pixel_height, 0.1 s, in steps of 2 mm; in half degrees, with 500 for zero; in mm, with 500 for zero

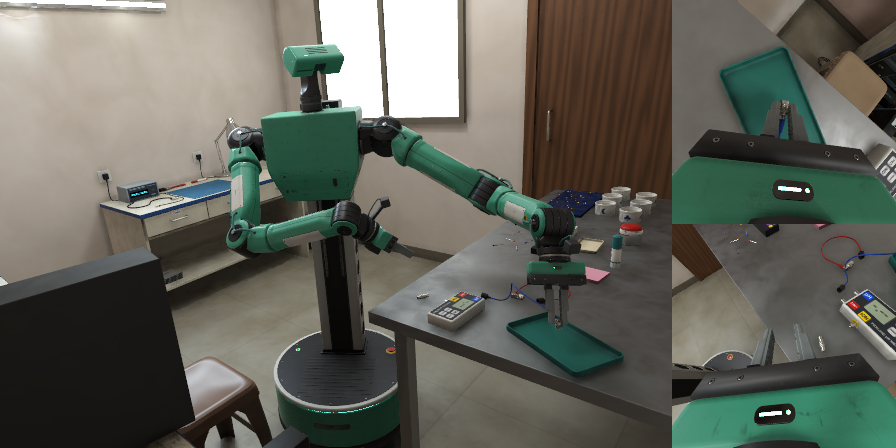R 150 485 1219, 75 61 25, 32 0 -95, 30. L 427 537 885, -12 87 -49, -98 -1 22, 13. Camera 1422, -3 30 95, 100 9 0

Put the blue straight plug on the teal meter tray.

R404250469 L559329430499498499487
